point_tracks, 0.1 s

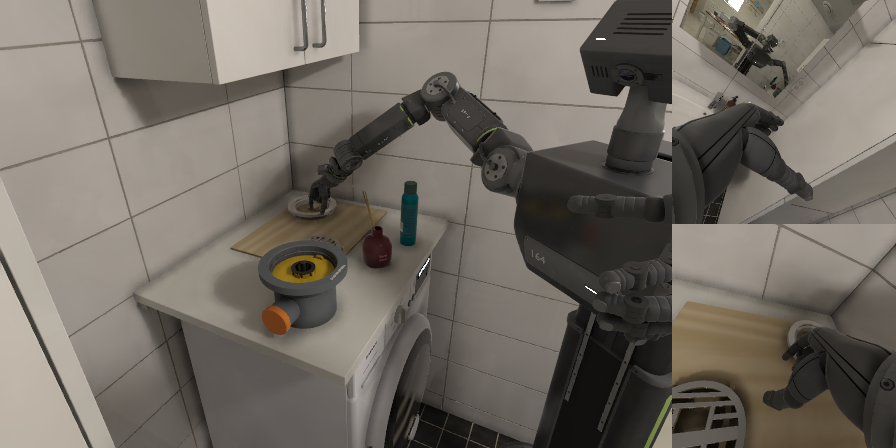R -58 -48 1281, -16 96 24, -55 -28 79, 33, tips 13 8 104, 12 70 105, 5 37 62, -9 34 55, -18 32 50. L 175 11 282, -95 1 32, 27 -53 81, 81, tips 13 10 103, 18 -89 104, 3 -89 105, -11 -90 102, -24 -88 86. Base. Camera 1538, -3 -89 -46
0: (321.9, 168.1, 1.252)
1: (320.4, 209.4, 1.260)
2: (311.5, 205.0, 1.302)
3: (0.013, 0.008, 0.104)
4: (0.012, 0.070, 0.105)
5: (0.005, 0.037, 0.062)
6: (-0.009, 0.034, 0.055)
7: (-0.018, 0.032, 0.050)
10: (834.6, 241.1, 0.244)
11: (581.3, 202.9, 0.322)
12: (617.2, 288.9, 0.241)
13: (0.013, 0.010, 0.103)
14: (0.018, -0.089, 0.104)
15: (0.003, -0.089, 0.105)
16: (-0.011, -0.090, 0.102)
17: (-0.024, -0.088, 0.086)
base: (0.000, 0.000, 0.000)

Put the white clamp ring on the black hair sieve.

0: (325.6, 168.7, 1.321)
1: (320.5, 207.5, 1.316)
2: (314.2, 204.1, 1.363)
3: (0.012, 0.008, 0.104)
4: (0.013, 0.071, 0.105)
10: (833.9, 241.2, 0.244)
11: (580.9, 203.0, 0.322)
12: (616.9, 288.9, 0.241)
